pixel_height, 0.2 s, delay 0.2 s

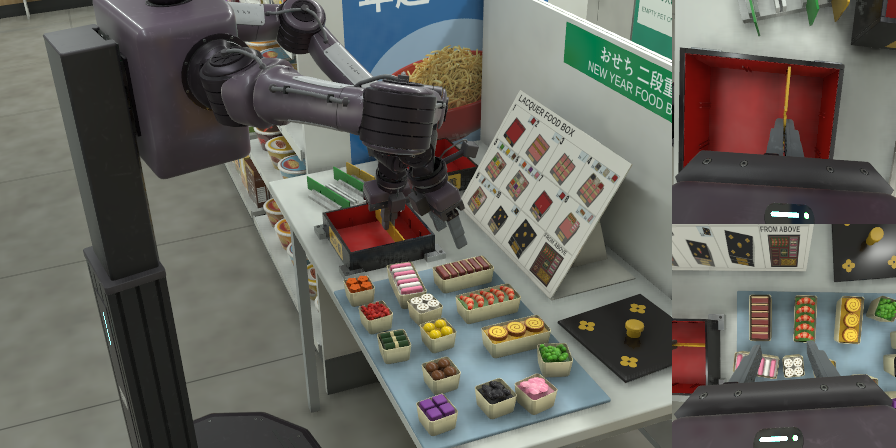R 161 806 1355, 29 95 13, 41 0 -91, 63. L 57 937 1630, -7 96 28, 95 -2 31, 2. Base. Camera 980, -3 50 87, 100 6 0

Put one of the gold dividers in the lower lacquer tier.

R449231174500500500500 L387226032500500500498 B500500500
